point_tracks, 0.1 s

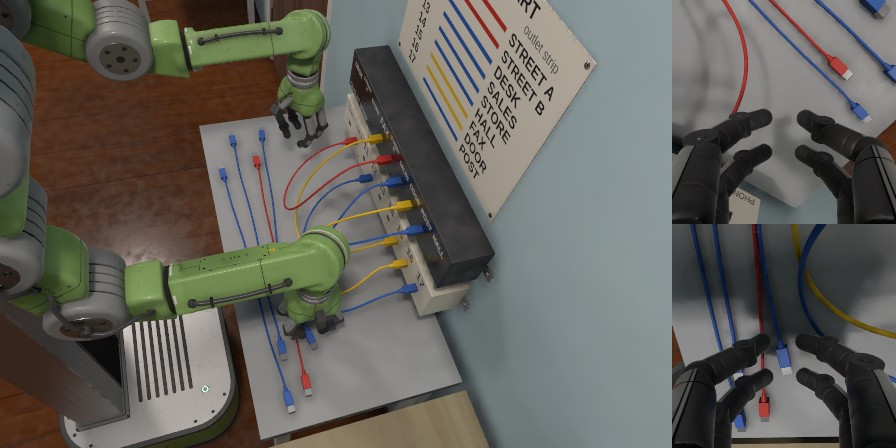R -49 183 926, -10 53 84, 95 -19 23, 21, tips 19 -19 147, 18 18 147, -18 19 147, -18 -19 147. L -80 -198 1088, -10 54 83, -79 -56 27, 21, tips 19 19 146, 18 -19 147, -18 -19 147, -18 19 146. Base. Camera 925, 10 -54 -84
0: (312.4, 294.7, 0.825)
1: (297.9, 324.0, 0.921)
2: (319.3, 318.9, 0.930)
3: (0.019, -0.019, 0.147)
4: (0.018, 0.018, 0.147)
5: (-0.018, 0.019, 0.147)
6: (-0.018, -0.019, 0.147)
10: (301.0, 90.1, 0.988)
11: (291.3, 127.5, 1.094)
12: (305.7, 137.0, 1.083)
13: (0.019, 0.019, 0.146)
14: (0.018, -0.019, 0.147)
15: (-0.018, -0.019, 0.147)
16: (-0.018, 0.019, 0.146)
base: (0.000, 0.000, 0.000)

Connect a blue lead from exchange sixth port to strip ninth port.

0: (312.1, 294.4, 0.825)
1: (297.4, 323.8, 0.920)
2: (319.1, 318.6, 0.930)
3: (0.018, -0.020, 0.146)
4: (0.018, 0.019, 0.147)
5: (-0.018, 0.020, 0.147)
6: (-0.018, -0.019, 0.146)
10: (295.0, 91.7, 1.002)
11: (285.1, 129.4, 1.106)
12: (301.0, 137.0, 1.098)
15: (-0.018, -0.019, 0.146)
16: (-0.018, 0.019, 0.147)
